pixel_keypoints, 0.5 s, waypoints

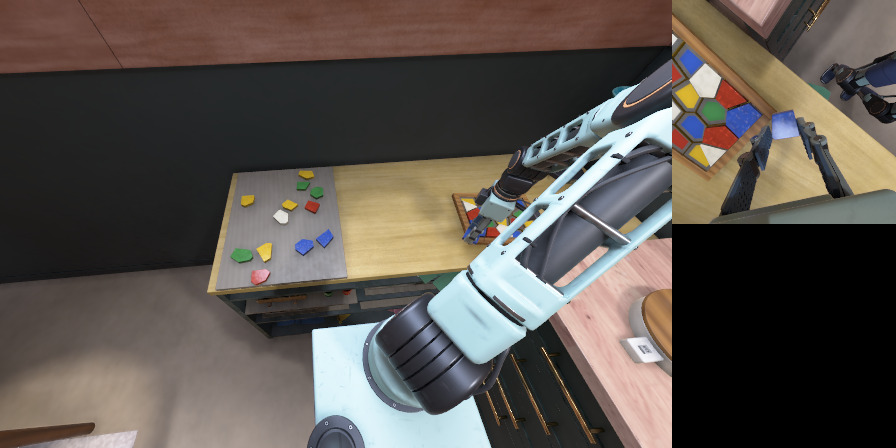R 444 26 771, -1 59 81, -52 69 -50, 44. Base. Head -6 54. Camera 1541, 0 -58 -81

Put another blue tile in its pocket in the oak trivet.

R697465522671491519674511521 B500500500 E500499
